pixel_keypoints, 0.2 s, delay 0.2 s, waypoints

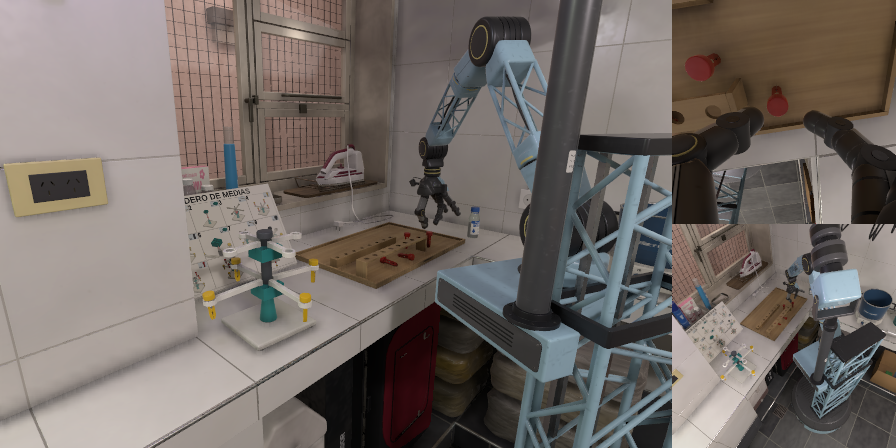R 362 -11 1484, 4 95 31, 80 -22 55, 37, tips 0 -31 176, 30 125 157, 0 29 178, -30 124 157. Base. Camera 503, 1 -96 -27

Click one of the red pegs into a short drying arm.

R594449500587498498599492502t500500500i500500500m500500500r500500500 B500500501
